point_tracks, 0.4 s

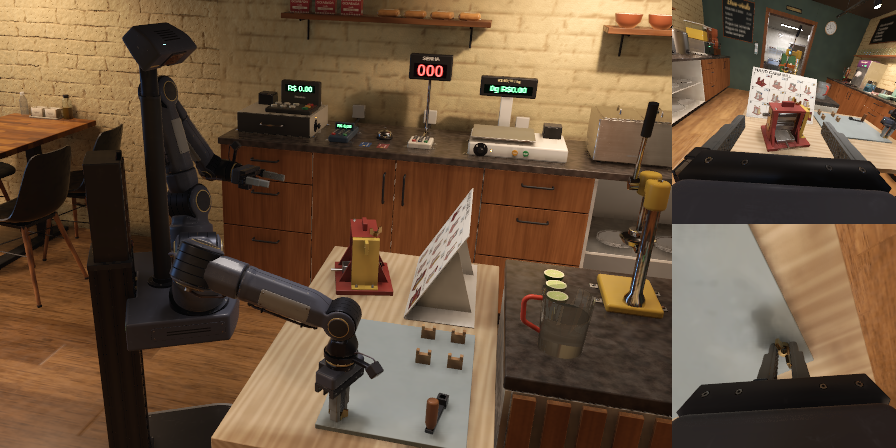R 5 395 1360, -3 93 36, -58 27 -76, 16. L -199 -138 2054, 94 21 -28, -32 23 -92, 110. Base. Camera 886, 3 -93 -36
0: (339.5, 362.3, 1.316)
1: (342.4, 407.0, 1.373)
2: (332.5, 415.5, 1.346)
10: (238.3, 172.4, 2.087)
11: (263.5, 183.1, 1.994)
12: (280.4, 176.3, 2.114)
base: (0.000, 0.000, 0.000)

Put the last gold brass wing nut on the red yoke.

0: (337.7, 351.4, 1.312)
1: (338.5, 398.5, 1.363)
2: (332.9, 403.2, 1.348)
